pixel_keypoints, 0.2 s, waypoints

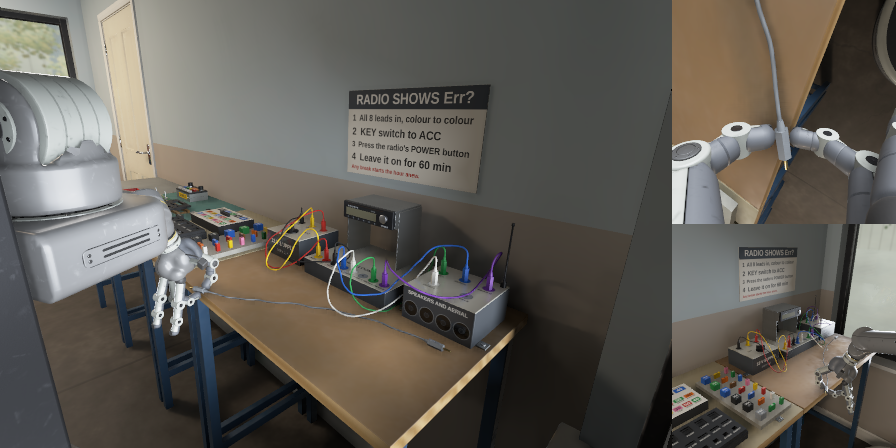R -358 184 971, 22 76 62, -49 63 -60, 14, tips 0 -21 159, 30 119 162, 0 16 160, -30 124 157. Base. Camera 1323, 1 -96 -29

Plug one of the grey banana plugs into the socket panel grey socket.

R345556501369599496363607504t500504498i500501499m500494497r500493506 B500500500
